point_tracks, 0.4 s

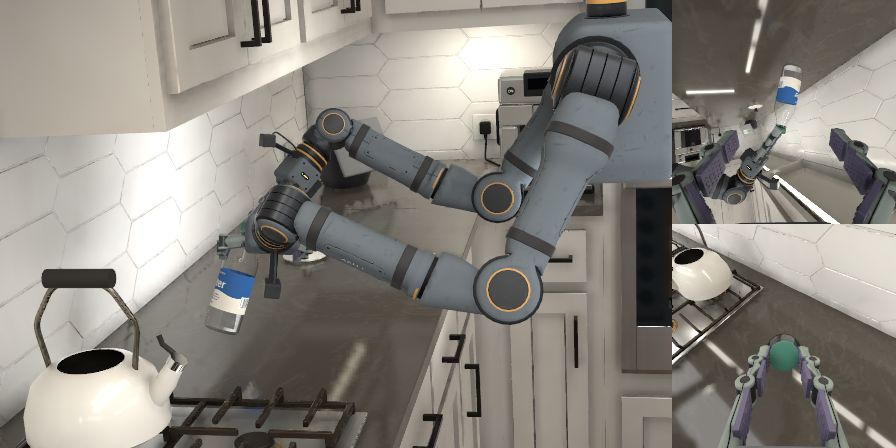R -146 1 1885, -62 77 -15, -40 -14 90, 34. L -122 49 1671, -22 28 93, -97 -5 -22, 106. Camera 678, -8 -96 -25
0: (296.0, 173.0, 1.903)
1: (259.6, 225.7, 1.861)
2: (249.8, 221.5, 1.909)
10: (271.3, 233.5, 1.559)
11: (219.7, 252.0, 1.657)
12: (297.5, 255.2, 1.685)

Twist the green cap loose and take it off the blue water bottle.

0: (296.0, 173.6, 1.904)
1: (257.8, 225.0, 1.866)
2: (250.4, 222.0, 1.902)
10: (252.7, 257.2, 1.666)
11: (203.7, 268.6, 1.764)
12: (275.6, 284.2, 1.788)
